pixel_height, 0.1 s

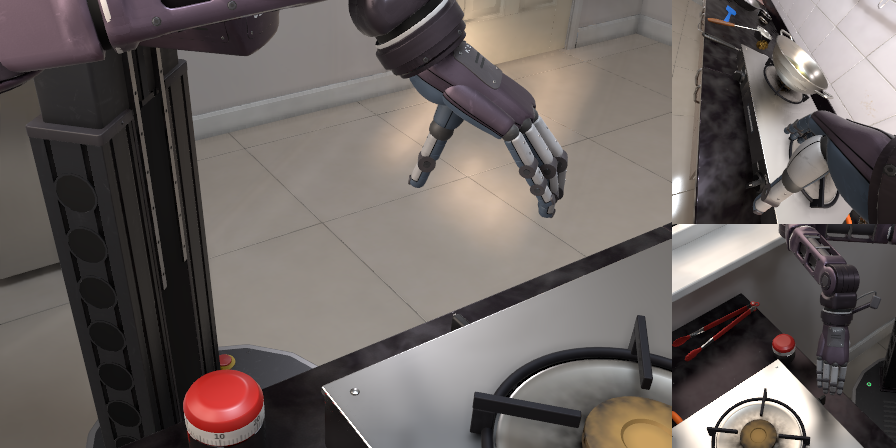R 115 298 513, 0 100 0, 97 0 -25, 81, tips 13 -10 103, 18 89 104, 3 90 105, -11 90 102, -24 88 86. Camera 491, 0 55 84, 100 0 0

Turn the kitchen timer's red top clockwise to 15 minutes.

R480183192t500501500i500499500m500499500r500499500l500499500
